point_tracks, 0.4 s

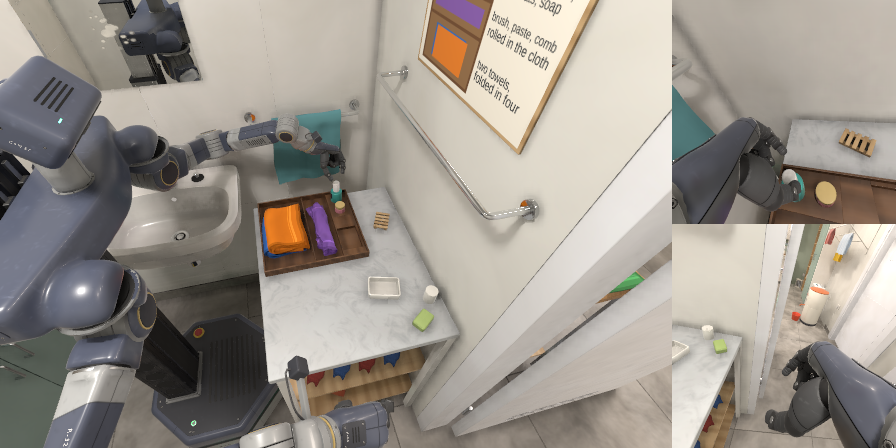R 56 334 585, 14 29 95, 99 -8 -12, 34, tips 15 13 125, 15 80 125, 6 43 74, -10 40 66, -21 39 60. L 2 -177 1118, 29 84 47, -73 51 -46, 24, tips 16 -19 124, 15 -74 125, 6 -43 74, -10 -40 66, -21 -39 59. Base. Camera 850, -1 -67 -74
0: (361.5, 423.6, 0.472)
1: (350.8, 403.9, 0.589)
2: (380.0, 403.7, 0.582)
3: (0.015, 0.013, 0.125)
4: (0.015, 0.080, 0.125)
5: (0.006, 0.043, 0.074)
6: (-0.010, 0.040, 0.066)
7: (-0.021, 0.039, 0.060)
10: (325.1, 140.2, 1.062)
11: (330.8, 175.6, 1.108)
12: (340.0, 170.1, 1.128)
13: (0.016, -0.019, 0.124)
14: (0.015, -0.074, 0.125)
15: (0.006, -0.043, 0.074)
16: (-0.010, -0.040, 0.066)
17: (-0.021, -0.039, 0.059)
base: (0.000, 0.000, 0.000)

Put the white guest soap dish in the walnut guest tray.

0: (361.7, 423.7, 0.472)
1: (351.0, 404.0, 0.589)
2: (380.0, 403.8, 0.582)
5: (0.006, 0.043, 0.075)
10: (332.1, 142.1, 1.003)
11: (334.3, 179.1, 1.056)
12: (344.9, 174.1, 1.073)
13: (0.016, -0.020, 0.124)
16: (-0.010, -0.040, 0.065)
